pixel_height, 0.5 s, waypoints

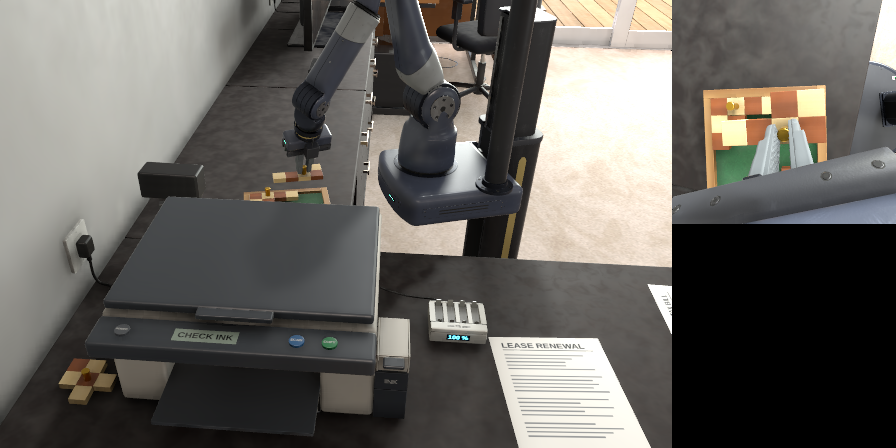R -78 735 1397, -11 94 33, 93 -2 37, 13. Base. Camera 855, 0 54 84, 100 0 0

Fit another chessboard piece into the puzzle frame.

R304184066499503501487
